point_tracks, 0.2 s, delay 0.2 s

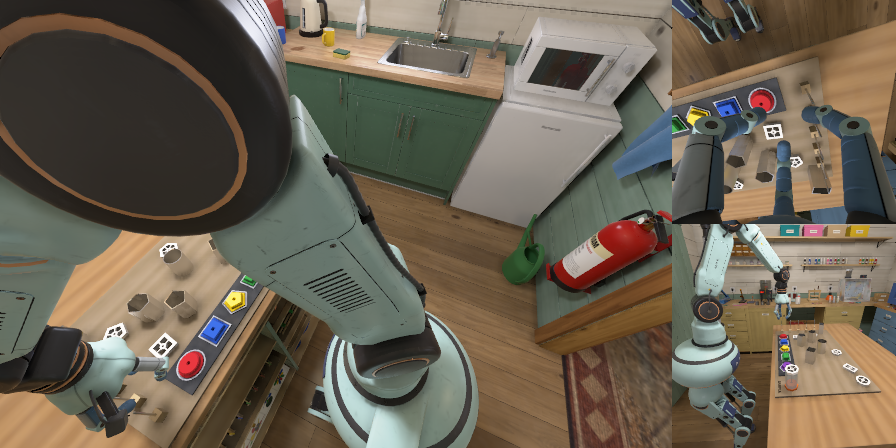R -340 274 444, 0 62 79, -94 28 -22, 47, tips 0 -31 146, 28 16 147, -27 15 146. Base. Camera 669, 0 -62 -78
0: (85.1, 369.8, 0.350)
1: (159.2, 373.8, 0.451)
2: (116.7, 389.6, 0.437)
3: (0.000, -0.031, 0.146)
4: (0.028, 0.016, 0.147)
5: (-0.027, 0.015, 0.146)
base: (0.000, 0.000, 0.000)

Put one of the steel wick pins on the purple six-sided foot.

0: (61.7, 405.8, 0.336)
1: (143.4, 400.1, 0.439)
2: (98.9, 421.4, 0.421)
